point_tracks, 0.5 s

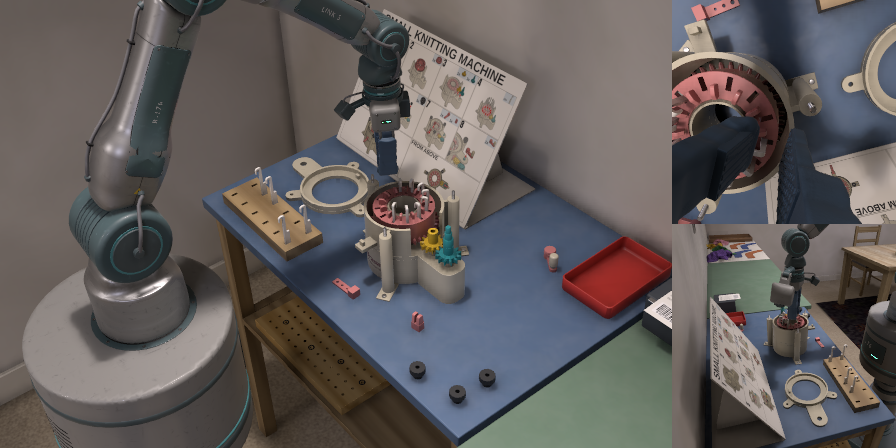R 90 -113 1662, 8 76 64, -6 -64 77, 20. Base. Camera 1160, -8 -77 -63
0: (382.0, 103.7, 1.585)
1: (386.5, 166.6, 1.647)
2: (384.2, 153.7, 1.678)
base: (0.000, 0.000, 0.000)

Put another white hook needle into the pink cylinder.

0: (319.4, 101.1, 1.648)
1: (320.8, 162.2, 1.711)
2: (330.3, 149.3, 1.740)
